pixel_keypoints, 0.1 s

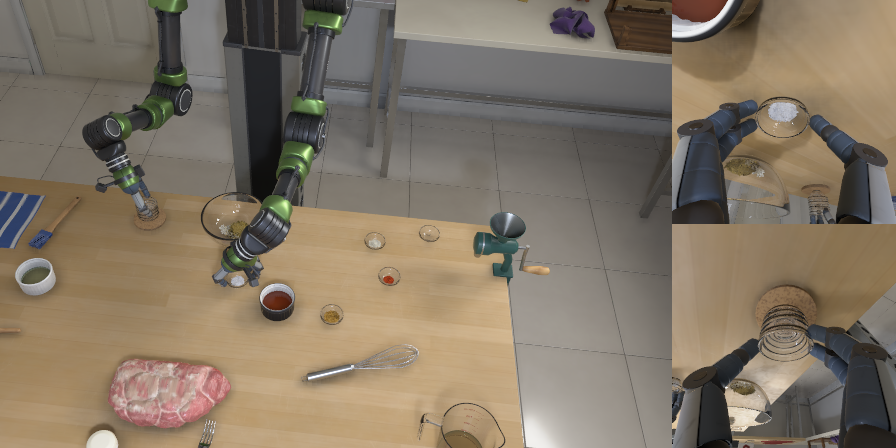R -529 -56 1840, 20 58 79, -39 -69 61, 51, tips 0 -34 145, 12 33 146, -12 35 147. L -258 140 1733, -17 48 86, -87 33 -36, 57, tips 0 37 145, 12 -37 147, -12 -37 147. Base. Camera 1412, 5 -67 -74

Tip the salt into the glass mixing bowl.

R291428501314484500307455503t500498500i500503500m500502500 L403549501389586502413573500t500495500i500505500m500505500 B500500500
